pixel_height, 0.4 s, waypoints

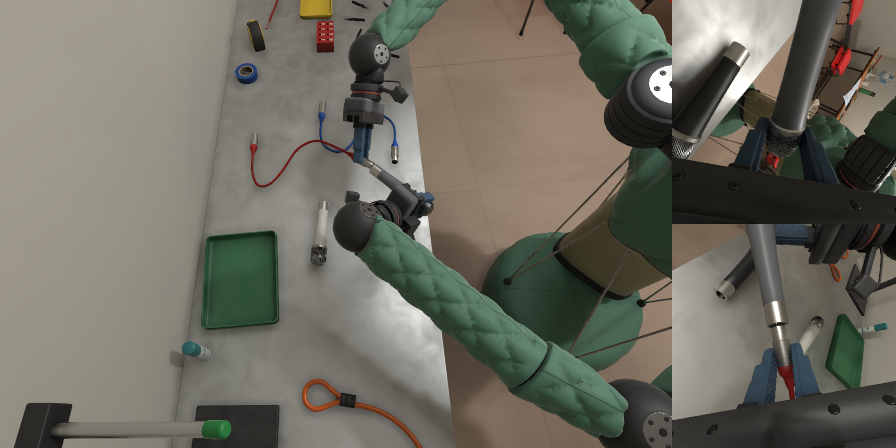R 32 737 515, -9 63 -78, -45 -72 -53, 18. L 155 742 395, 65 57 49, 41 -82 41, 35. Camera 855, -3 90 43, 100 3 0

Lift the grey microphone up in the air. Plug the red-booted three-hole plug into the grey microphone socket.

R360158115502502501482 L421204113500500500465
